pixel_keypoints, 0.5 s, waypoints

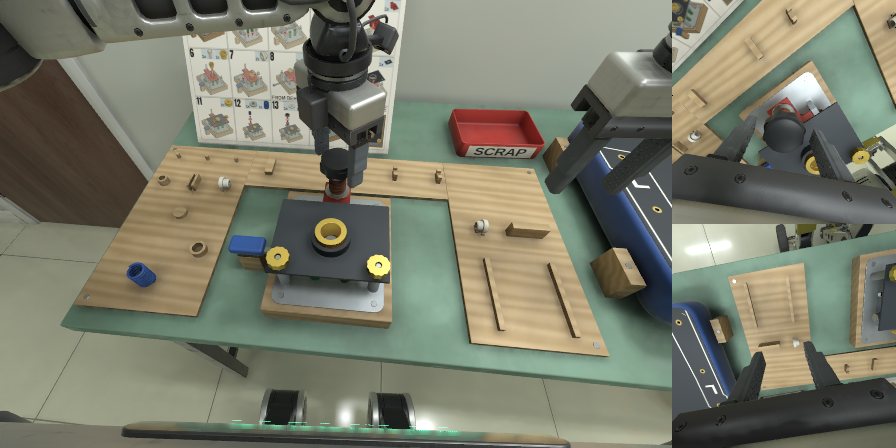R 268 -46 315, 0 57 82, -100 -2 2, 50. L 3 -89 416, 1 58 81, 58 66 -48, 70. Base. Head 2 55. Camera 432, 0 -57 -82

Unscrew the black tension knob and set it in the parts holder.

R857265501781435500715433500 L501280500513423518489387483 B500500500 E501500
